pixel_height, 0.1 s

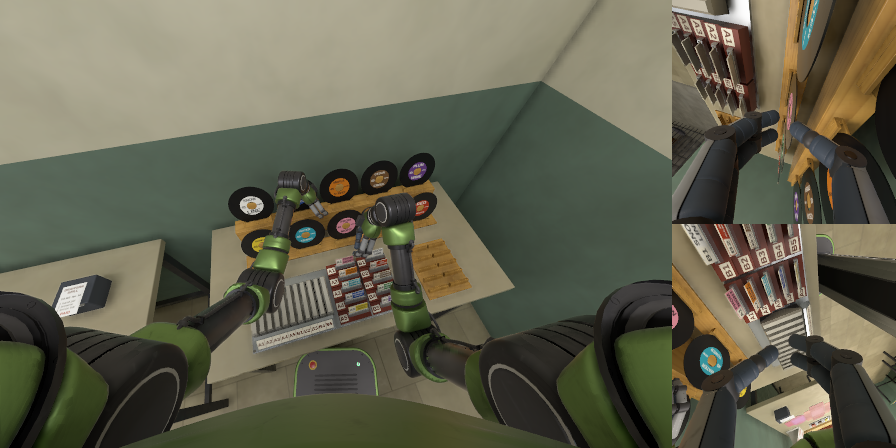R 72 651 337, -27 93 -26, 10 -24 -97, 12, tips 0 -15 145, 12 14 147, -12 14 147. L -56 742 557, 47 88 -10, -28 26 93, 11, tips 0 15 145, 12 -13 147, -12 -13 147. Base. Camera 974, 0 83 56, 100 0 0

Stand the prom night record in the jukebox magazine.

R357248324500500500499t500501500i500500500m500500500 L333210205500502499501t500500500i500500500m500500500
